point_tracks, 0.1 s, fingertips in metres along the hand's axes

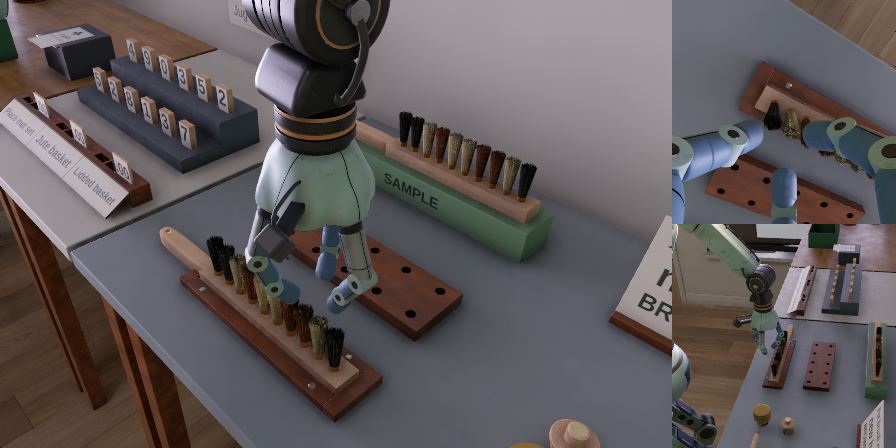R -17 54 521, -1 80 60, -69 -44 58, 31, tips 0 -24 146, 20 12 146, -21 12 146. Base. Camera 507, 1 -80 -60
0: (315.2, 168.9, 0.449)
1: (336.1, 298.2, 0.506)
2: (297.7, 269.4, 0.536)
3 thumb: (0.000, -0.024, 0.146)
4 index: (0.020, 0.012, 0.146)
5 middle: (-0.021, 0.012, 0.146)
base: (0.000, 0.000, 0.000)

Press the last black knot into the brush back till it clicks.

0: (291.7, 144.4, 0.420)
1: (317.2, 285.6, 0.476)
2: (275.5, 254.4, 0.507)
3 thumb: (0.000, -0.025, 0.147)
4 index: (0.021, 0.012, 0.146)
5 middle: (-0.022, 0.013, 0.147)
